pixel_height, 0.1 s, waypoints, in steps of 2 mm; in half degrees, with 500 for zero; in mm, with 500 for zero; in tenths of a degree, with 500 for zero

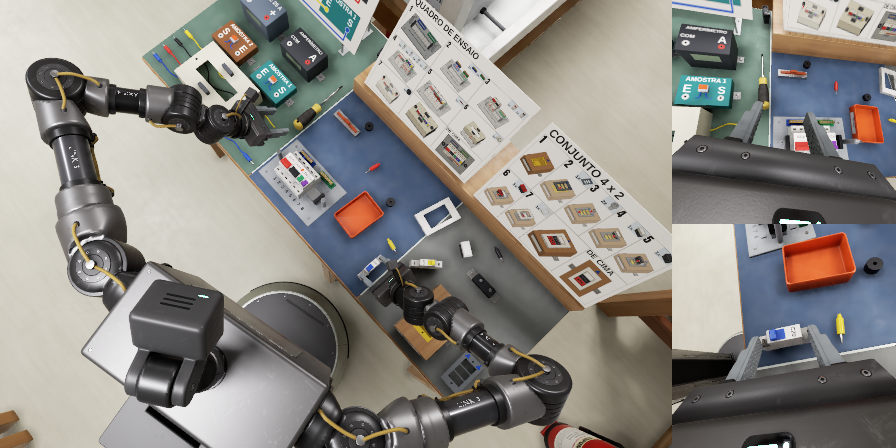R 103 1257 144, -44 75 50, 75 0 66, 64. L -155 1125 519, 61 71 36, 52 0 -86, 58. Base. Camera 2184, 0 98 21, 100 0 0

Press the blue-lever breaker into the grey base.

R373268462500499501500 L277121529500500500500
